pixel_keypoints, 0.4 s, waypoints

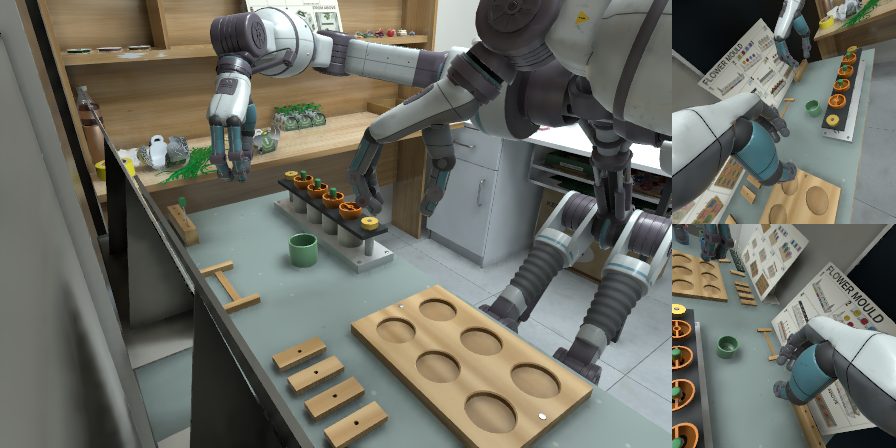R -181 -105 785, 2 90 43, -19 42 -89, 29, tips 21 34 153, 34 82 154, 9 83 154. L 90 -32 576, 1 89 45, 98 9 -19, 49, tips 21 -23 153, 34 -93 154, 9 -93 154. Camera 408, -2 -89 -45

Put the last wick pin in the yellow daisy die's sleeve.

R330338503345427503339438509t500500500i500499500m500499500 L570333500587467501540462499t500500500i500500500m500500500
